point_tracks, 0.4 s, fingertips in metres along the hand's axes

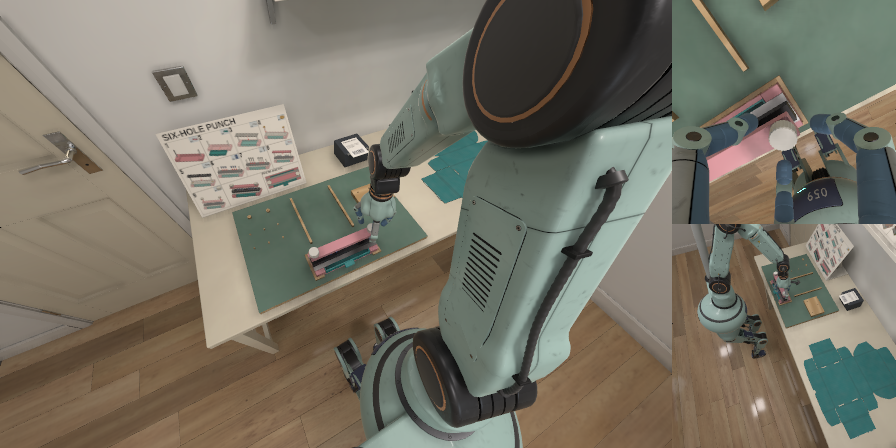R 111 8 681, 0 56 83, 80 49 -33, 60, tips 0 -38 147, 32 19 146, -33 19 147. Base. Head -26 56. Camera 1469, 0 -56 -83
0: (377.9, 200.1, 0.582)
1: (360.5, 219.3, 0.694)
2: (383.0, 232.3, 0.668)
3 thumb: (0.000, -0.038, 0.147)
4 index: (0.032, 0.019, 0.146)
5 middle: (-0.033, 0.019, 0.147)
base: (0.000, 0.000, 0.000)
head: (-0.453, 0.974)

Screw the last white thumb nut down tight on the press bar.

0: (379.8, 192.5, 0.543)
1: (359.2, 216.8, 0.650)
2: (386.5, 224.6, 0.635)
3 thumb: (0.000, -0.039, 0.147)
4 index: (0.032, 0.020, 0.146)
